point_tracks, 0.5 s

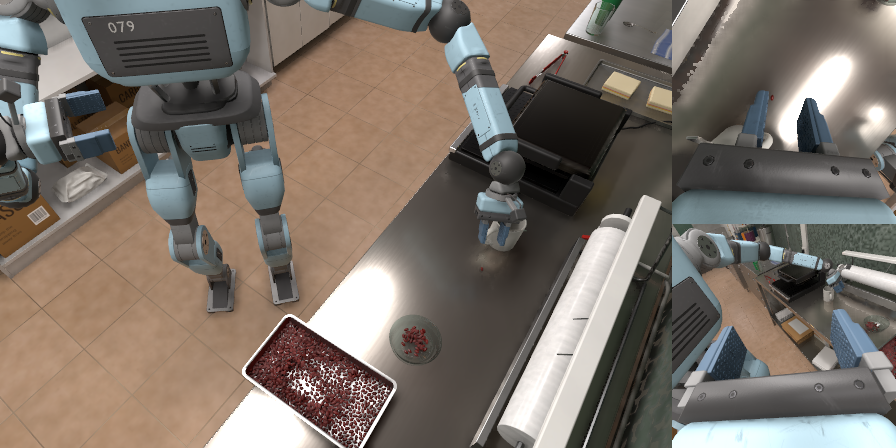R -395 -173 745, 90 -30 31, 43 75 -50, 94. L 378 33 1077, -8 93 36, -99 -12 9, 34. Camera 1023, 0 -60 -80
0: (18.6, 136.9, 0.708)
1: (93.7, 98.7, 0.773)
2: (104.5, 142.1, 0.716)
10: (501.3, 189.1, 1.034)
11: (479.5, 235.2, 1.079)
12: (502.2, 237.8, 1.074)

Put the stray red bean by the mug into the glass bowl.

0: (18.6, 137.2, 0.708)
1: (93.7, 98.9, 0.773)
2: (104.5, 142.3, 0.716)
10: (501.5, 217.0, 1.042)
11: (477.5, 254.0, 1.117)
12: (499.5, 257.5, 1.110)
